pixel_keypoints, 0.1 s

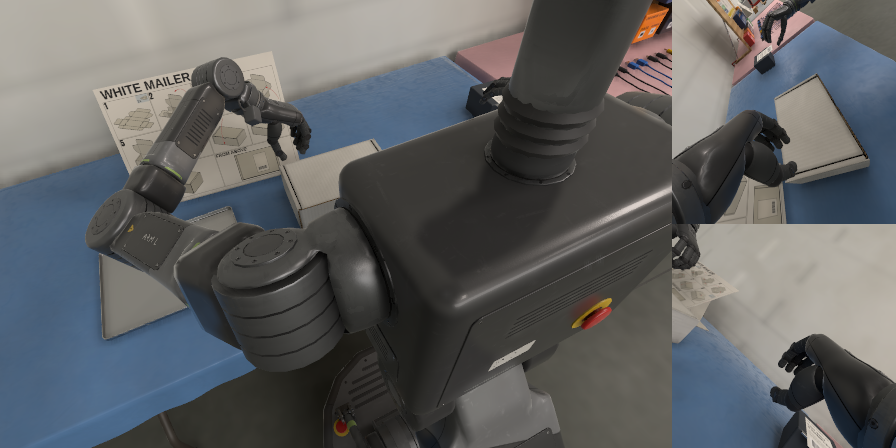R 383 -289 922, -52 -1 85, -56 -75 -35, 32, tips 15 23 125, 21 70 125, 4 70 125, -12 71 121, -28 73 109. L -98 -163 829, 8 65 75, -86 43 -28, 29, tips 15 -25 124, 21 -69 125, 4 -69 125, -13 -70 122, -27 -72 110. Base. Camera 1454, -6 -63 -77

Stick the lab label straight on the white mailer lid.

R727310500683339505676305503t500500500i500500500r500500500l500500500 L445318500445397499466383502t500500500i500500500m500500500r500500500l500500500 B500500500
